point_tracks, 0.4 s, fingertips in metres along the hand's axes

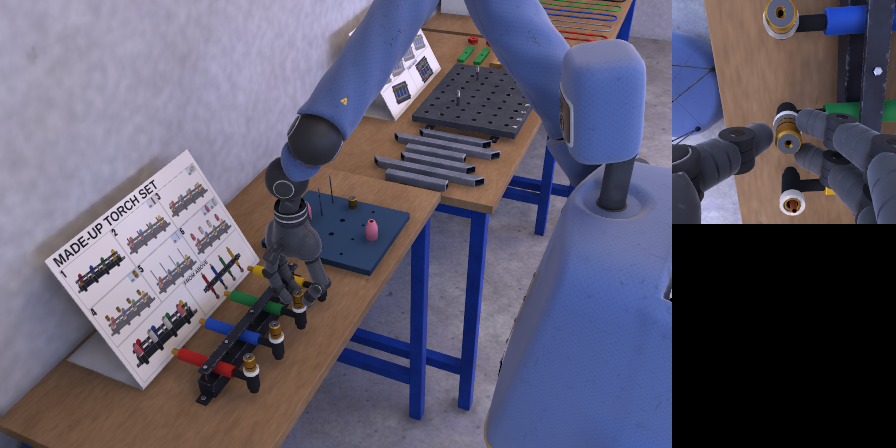R -71 135 1385, 5 81 58, -83 -29 47, 17, tips 0 -20 176, 15 19 178, -15 20 178. Base. Camera 998, -5 -81 -58
0: (293.0, 243.4, 1.315)
1: (306.1, 295.9, 1.376)
2: (290.5, 289.5, 1.394)
3 thumb: (0.000, -0.020, 0.176)
4 index: (0.015, 0.019, 0.178)
5 middle: (-0.015, 0.020, 0.178)
base: (0.000, 0.000, 0.000)

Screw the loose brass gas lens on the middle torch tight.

0: (293.3, 243.2, 1.316)
1: (305.1, 294.5, 1.380)
2: (291.8, 290.7, 1.391)
3 thumb: (0.000, -0.019, 0.176)
4 index: (0.015, 0.017, 0.177)
5 middle: (-0.015, 0.014, 0.178)
